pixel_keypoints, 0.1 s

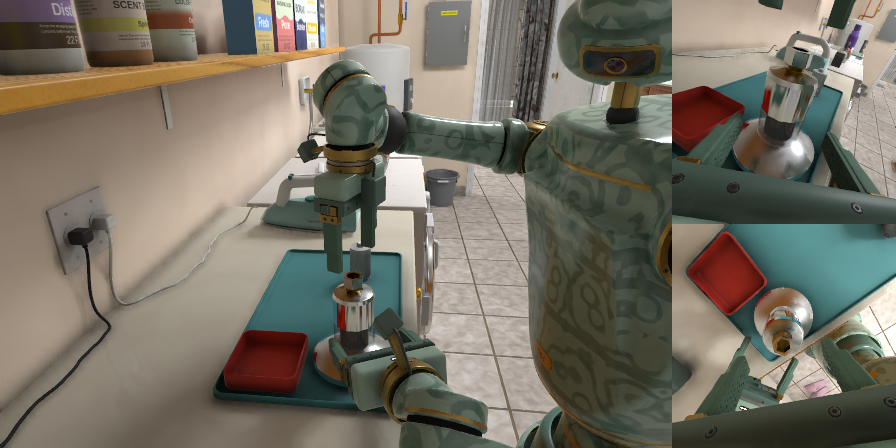R 23 38 629, 3 93 38, 54 -33 77, 81. L 46 163 620, -27 -15 95, 96 -14 25, 88. Base. Camera 470, -3 -92 -38

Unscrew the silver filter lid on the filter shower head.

R514417501485552527544526477 L569723557558653548493684533 B500500500
